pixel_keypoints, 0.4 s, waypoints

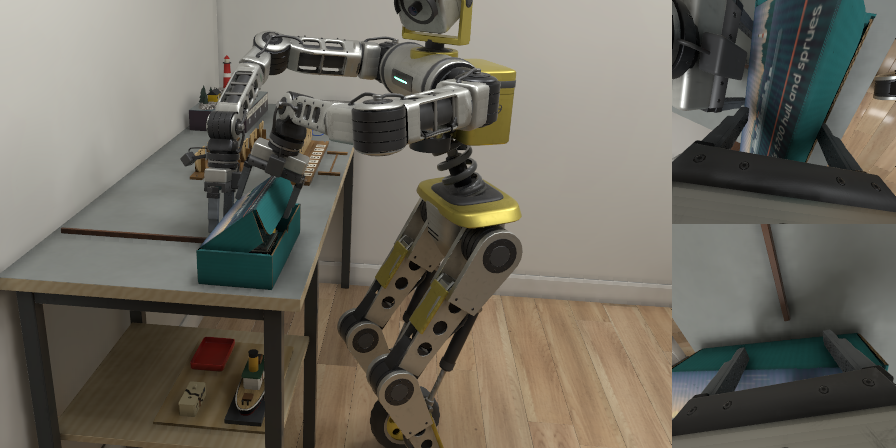R -248 -2 1584, -5 99 15, 12 -15 98, 104. L -148 -44 1511, -35 86 37, 93 37 2, 94. Base. Camera 1405, 3 -93 -36

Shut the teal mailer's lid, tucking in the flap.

R388415500378505500393491500 L481344479479439480436408478 B500500500
